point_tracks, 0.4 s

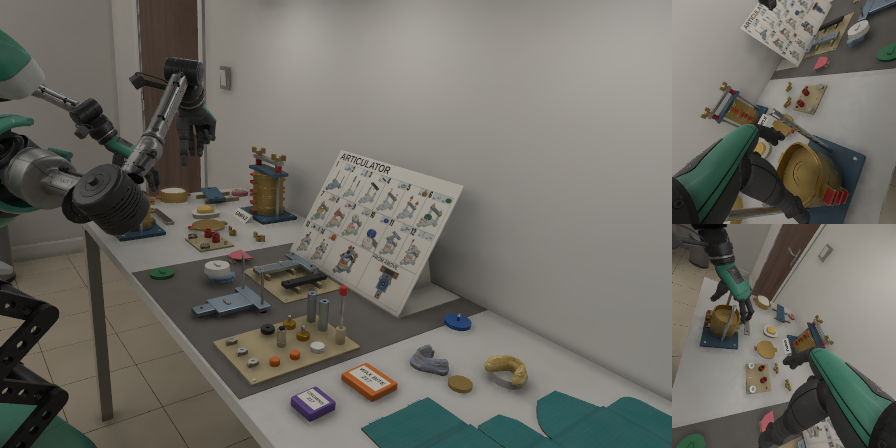R -339 -159 1236, -7 95 31, -2 -32 95, 96, tips 15 -12 123, 24 104 125, 6 106 125, -10 40 66, -21 39 59. L -560 -105 1462, -6 91 40, -99 -2 -11, 96, tips 16 12 123, 24 -105 125, 6 -105 126, -10 -40 66, -22 -39 59. Base. Camera 513, 6 -95 -31
0: (188.7, 102.3, 1.198)
1: (183.5, 159.8, 1.181)
2: (195.4, 150.1, 1.291)
3: (0.015, -0.012, 0.123)
4: (0.024, 0.104, 0.125)
5: (0.006, 0.106, 0.125)
6: (-0.010, 0.040, 0.066)
7: (-0.021, 0.039, 0.059)
10: (127.8, 142.5, 1.414)
11: (110.1, 184.2, 1.456)
12: (153.6, 185.5, 1.469)
13: (0.016, 0.012, 0.123)
14: (0.024, -0.105, 0.125)
15: (0.006, -0.105, 0.126)
16: (-0.010, -0.040, 0.066)
17: (-0.022, -0.039, 0.059)
base: (0.000, 0.000, 0.000)

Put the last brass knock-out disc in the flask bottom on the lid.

0: (188.6, 102.3, 1.198)
1: (183.5, 159.7, 1.181)
2: (195.4, 150.1, 1.291)
3: (0.015, -0.011, 0.123)
4: (0.024, 0.105, 0.125)
10: (127.5, 138.4, 1.411)
11: (109.7, 180.3, 1.454)
12: (153.3, 181.7, 1.466)
13: (0.016, 0.013, 0.123)
16: (-0.010, -0.040, 0.065)
17: (-0.021, -0.039, 0.059)
